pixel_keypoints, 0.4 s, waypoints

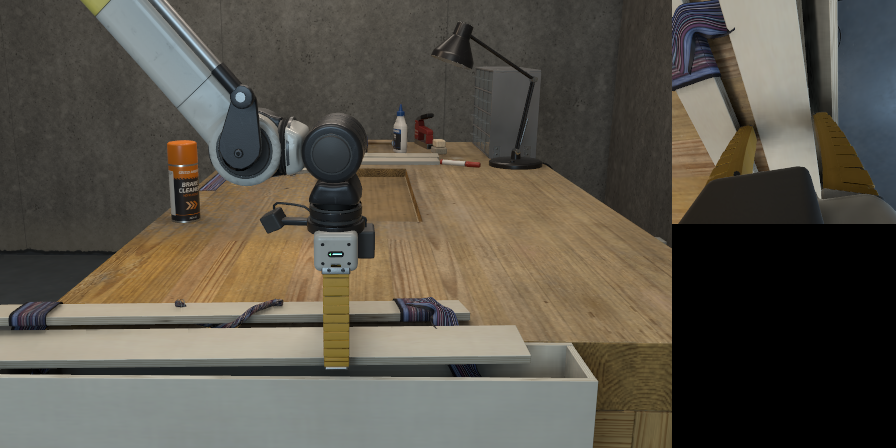R 1 156 908, 1 94 33, 0 33 -94, 85. Camera 478, 0 -97 -24

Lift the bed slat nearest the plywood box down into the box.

R499555503500653505500716500
